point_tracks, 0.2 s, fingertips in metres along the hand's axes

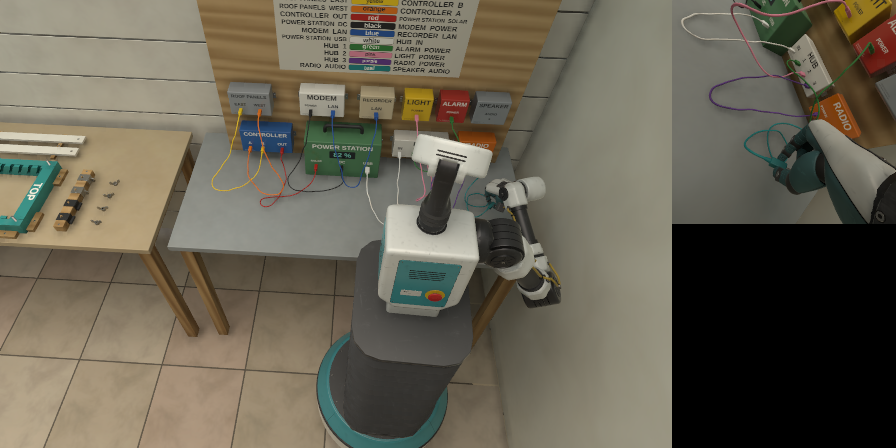R 561 -73 1637, 14 50 86, -57 -66 48, 1, tips 15 36 124, 16 58 126, 7 45 63, -10 43 56, -22 41 51. Base. Camera 2168, 1 -60 -80
0: (496.9, 183.6, 1.534)
1: (493.6, 204.5, 1.632)
2: (489.4, 200.9, 1.642)
3 thumb: (0.015, 0.036, 0.124)
4 index: (0.016, 0.058, 0.126)
5 middle: (0.007, 0.045, 0.063)
6 ring: (-0.010, 0.043, 0.056)
7 little: (-0.022, 0.041, 0.051)
base: (0.000, 0.000, 0.000)

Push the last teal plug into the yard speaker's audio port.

0: (500.8, 189.5, 1.558)
1: (496.1, 211.3, 1.653)
2: (492.6, 207.4, 1.663)
3 thumb: (0.017, 0.045, 0.122)
4 index: (0.018, 0.049, 0.123)
7 little: (-0.022, 0.041, 0.052)
